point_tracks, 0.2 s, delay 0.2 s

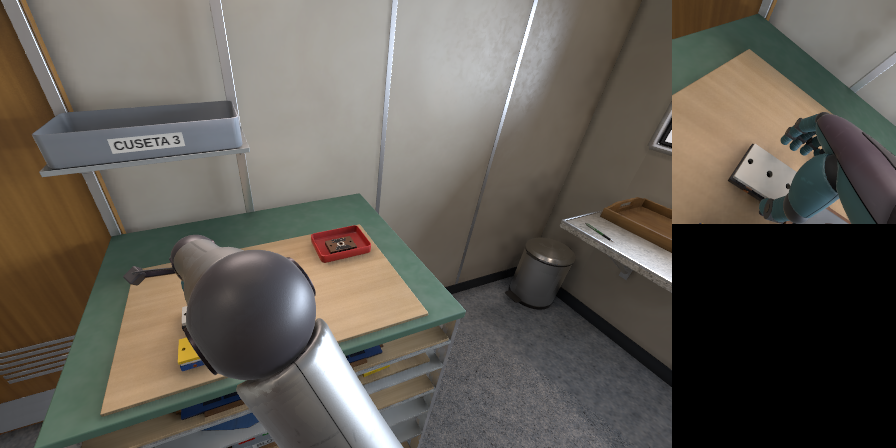R -321 178 750, -8 85 52, -41 -50 76, 71, tips 15 4 124, 21 89 126, 4 90 125, -13 90 121, -28 91 109. Base. Camera 626, 0 -84 -55
0: (188.5, 258.6, 0.688)
1: (198.3, 313.6, 0.716)
2: (195.0, 286.8, 0.785)
3: (0.015, 0.004, 0.124)
4: (0.021, 0.089, 0.126)
5: (0.004, 0.090, 0.125)
6: (-0.013, 0.090, 0.121)
7: (-0.028, 0.091, 0.109)
base: (0.000, 0.000, 0.000)

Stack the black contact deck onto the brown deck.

0: (190.0, 264.7, 0.696)
1: (199.5, 318.8, 0.725)
2: (196.2, 291.7, 0.793)
4: (0.021, 0.090, 0.125)
6: (-0.013, 0.091, 0.121)
